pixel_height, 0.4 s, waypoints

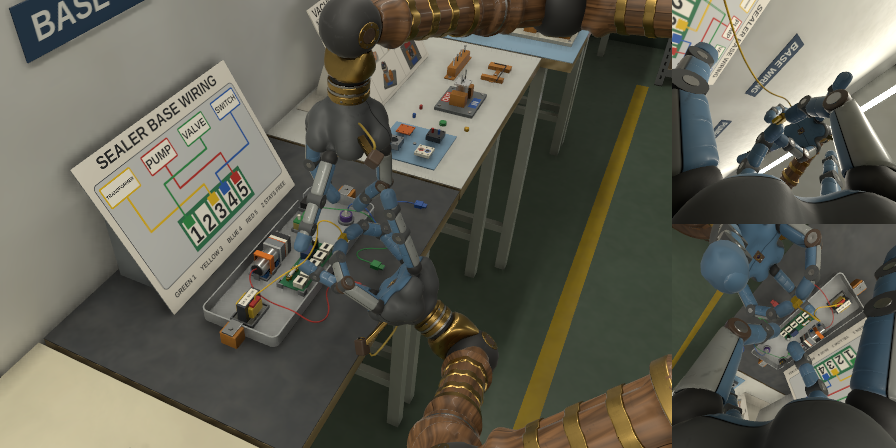R 11 652 841, -1 100 0, -89 -1 46, 22, tips 0 -21 179, 143 0 160, 0 21 179, -146 0 158. L 3 691 794, -73 -58 36, -45 1 -89, 11, tips 0 16 162, 116 0 176, -1 -15 162, -126 0 173. Base. Camera 873, -1 64 77, 100 1 0

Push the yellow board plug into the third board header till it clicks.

R348220194499500499500i504500496m500500500r500500500 L349227184511500523489t500495497i499500501m500507496r497500498 B500500500
